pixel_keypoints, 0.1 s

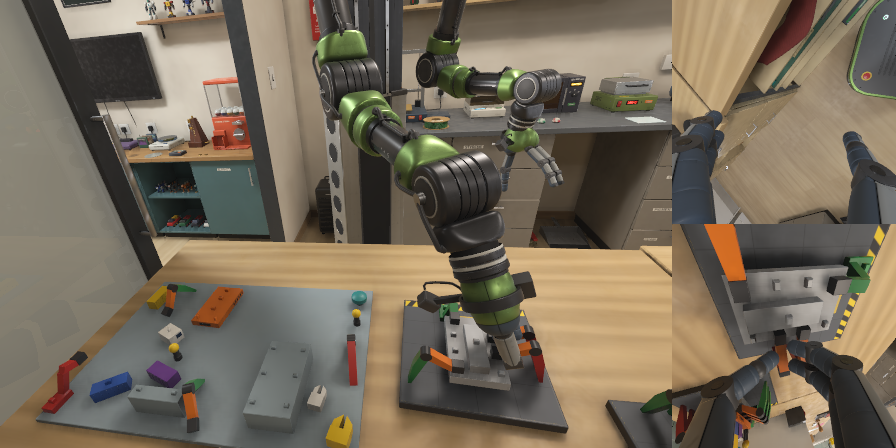R 234 159 448, 48 68 56, 11 -68 73, 9, tips 0 -14 145, 12 12 147, -12 11 147. L 500 -106 860, 26 96 11, -37 0 93, 126, tips 0 75 145, 12 -74 147, -12 -74 147. Base. Camera 1312, -8 -87 -48

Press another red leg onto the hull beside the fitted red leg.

R649602494671687505666661497t500504498i500497499m500497499 L680370500 B500500500
